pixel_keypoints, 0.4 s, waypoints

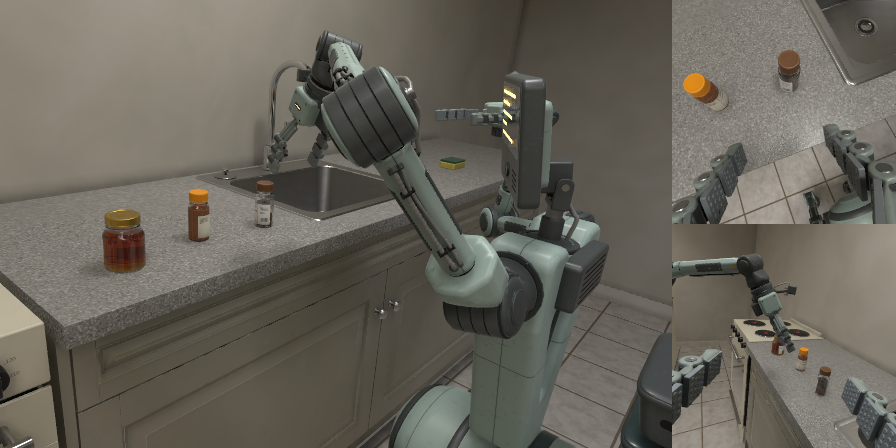R 248 -226 1081, -92 12 -36, -38 -25 89, 116. L -81 -122 992, -35 66 67, 77 -20 61, 82. Camera 399, 8 -94 -32

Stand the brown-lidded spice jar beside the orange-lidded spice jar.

R660337500634344500597337500 L459363615457421603420427611
